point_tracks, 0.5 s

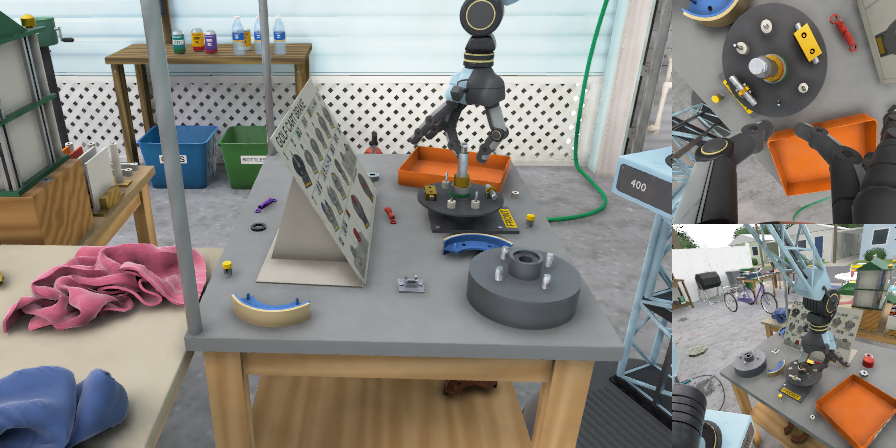R 288 -156 1277, 1 92 40, -77 -24 59, 26, tips 0 -26 176, 30 124 157, 0 24 178, -30 123 159. Base. Camera 555, -1 -90 -44
0: (474.9, 93.3, 1.229)
1: (480.3, 151.7, 1.263)
2: (460.8, 148.0, 1.290)
3: (0.000, -0.026, 0.176)
4: (0.030, 0.124, 0.157)
5: (0.000, 0.024, 0.178)
6: (-0.030, 0.123, 0.159)
base: (0.000, 0.000, 0.000)

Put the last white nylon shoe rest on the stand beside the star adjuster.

0: (489.1, 95.5, 1.243)
1: (492.8, 153.8, 1.273)
2: (478.5, 148.6, 1.310)
5: (0.000, 0.023, 0.178)
6: (-0.030, 0.125, 0.156)
